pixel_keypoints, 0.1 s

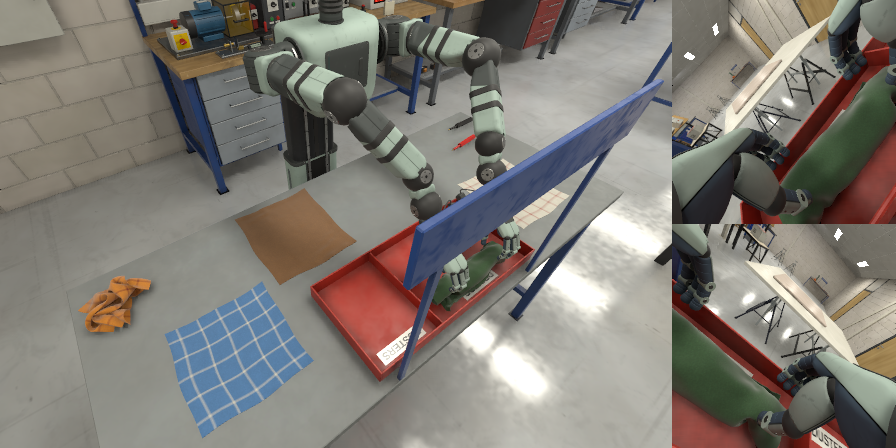R 284 130 840, 13 68 72, 47 60 -65, 41, tips 13 13 104, 18 66 105, 3 66 106, -10 66 102. L 415 66 904, -6 76 65, -47 -59 65, 46, tips 13 -10 104, 18 -69 105, 4 -68 105, -11 -69 102. Base. Camera 770, -1 -69 -72

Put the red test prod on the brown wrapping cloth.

R617522487604559486619581491t500500500i500500500m500500500r500500500 L673472493646514494665538494t500500500i500499500m499499500r500500500 B500500500
